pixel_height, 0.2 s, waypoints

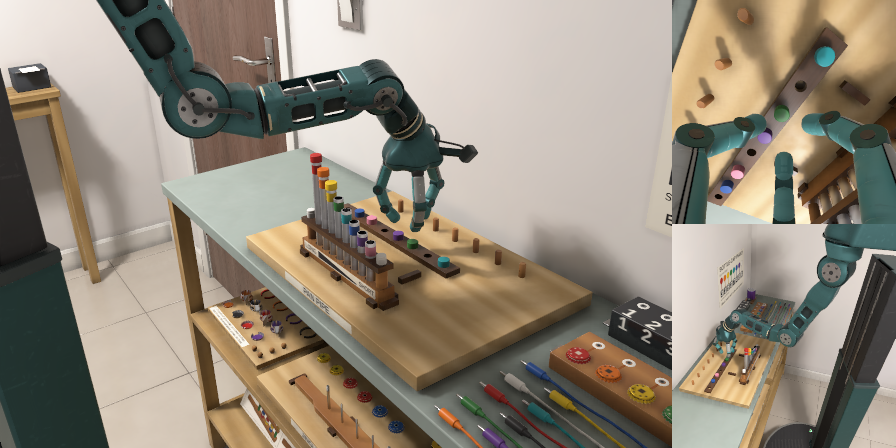R 104 478 1004, -1 100 0, -80 -1 -60, 39, tips 0 -28 152, 24 14 152, -24 14 153. Base. Camera 573, -2 44 90, 100 5 0

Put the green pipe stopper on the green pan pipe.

R411222081500501499501t500500500i500500500m500500500 B500500500
